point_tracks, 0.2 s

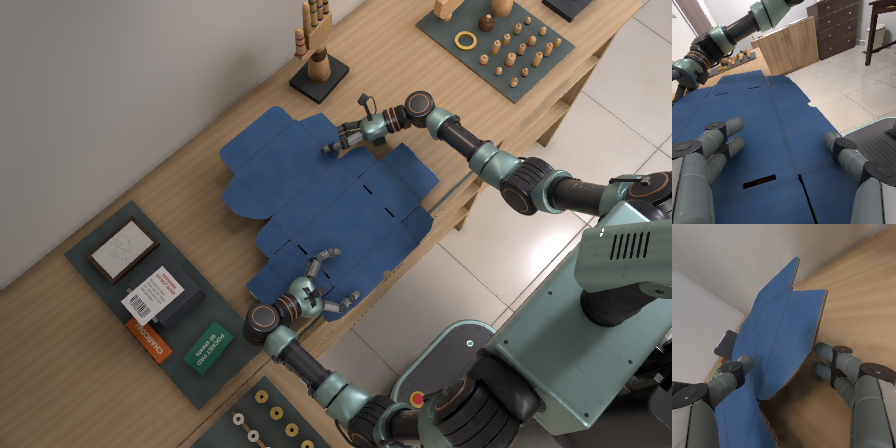R -18 -194 1531, -93 31 20, 6 -40 91, 65, tips 0 -42 145, 12 41 147, -12 41 146. L 17 115 1438, 73 -40 55, 46 89 2, 88, tips 0 53 146, 12 -52 147, -12 -52 147. Base. Camera 1402, -1 -37 -93
0: (374.3, 125.6, 1.507)
1: (326.3, 147.9, 1.492)
2: (328.9, 137.8, 1.570)
3: (0.000, -0.042, 0.145)
4: (0.012, 0.041, 0.147)
5: (-0.012, 0.041, 0.146)
10: (302.0, 298.1, 1.372)
11: (353.3, 294.6, 1.439)
12: (331.4, 252.7, 1.437)
13: (0.000, 0.053, 0.146)
14: (0.012, -0.052, 0.147)
15: (-0.012, -0.052, 0.147)
base: (0.000, 0.000, 0.000)

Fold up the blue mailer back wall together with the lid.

0: (362.2, 131.8, 1.499)
1: (314.3, 155.7, 1.487)
2: (317.3, 143.8, 1.563)
5: (-0.012, 0.041, 0.147)
10: (302.1, 298.2, 1.373)
11: (353.4, 294.9, 1.441)
12: (331.2, 252.5, 1.438)
14: (0.012, -0.052, 0.146)
